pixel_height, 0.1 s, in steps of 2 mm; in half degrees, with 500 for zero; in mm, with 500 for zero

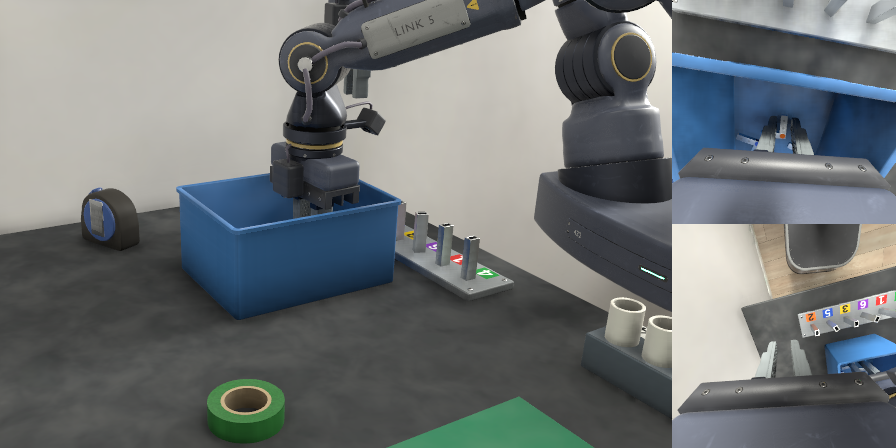R 35 198 1066, 0 100 0, 40 0 -92, 19. L -16 346 821, 0 100 0, 60 0 -80, 20. Camera 1222, 1 35 94, 100 -4 0

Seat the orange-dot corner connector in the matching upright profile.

R355086512 L310255435
